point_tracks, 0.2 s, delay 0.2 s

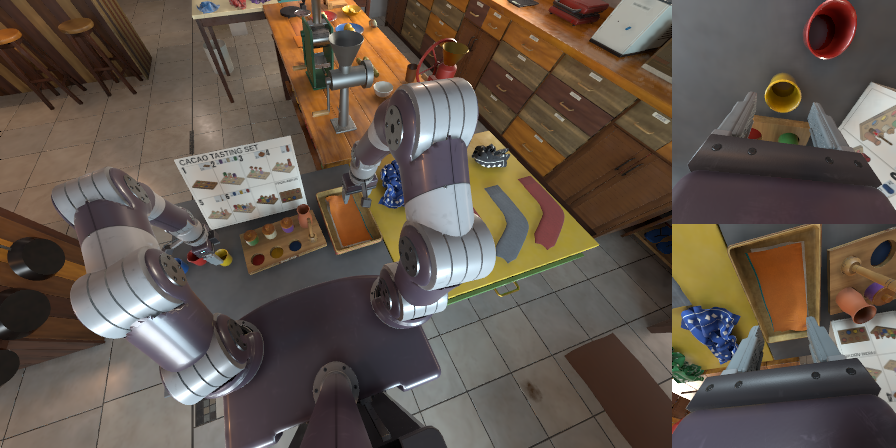R 65 -93 755, -5 35 94, -96 26 -15, 60. L -433 100 812, 0 48 88, -37 -81 45, 73. Base. Camera 845, 0 -49 -87
0: (359.6, 176.1, 0.643)
1: (365.3, 192.7, 0.761)
2: (342.9, 198.4, 0.749)
10: (197.6, 236.5, 0.707)
11: (213.8, 239.8, 0.833)
12: (217.2, 262.1, 0.791)
base: (0.000, 0.000, 0.000)

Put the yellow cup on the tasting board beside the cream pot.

0: (359.6, 176.0, 0.642)
1: (365.4, 192.7, 0.760)
2: (342.9, 198.4, 0.749)
10: (198.4, 237.5, 0.712)
11: (214.4, 240.7, 0.838)
12: (217.8, 262.9, 0.796)
